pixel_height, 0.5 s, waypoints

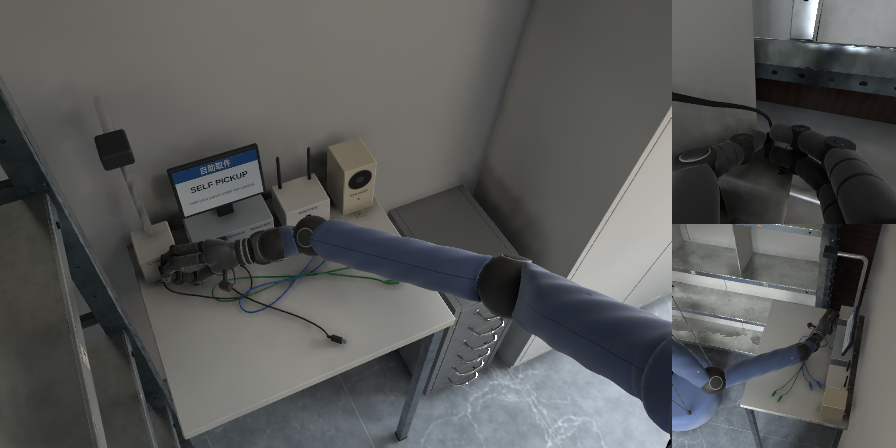R -369 1097 729, -97 21 -14, -19 -97 -11, 6, tips 0 -35 175, 15 -8 165, -15 -7 167. Base. Camera 1166, 2 78 62, 100 -2 0

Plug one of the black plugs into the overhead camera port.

R167272057499500501501t500505507i500503501m500507504 B500500499
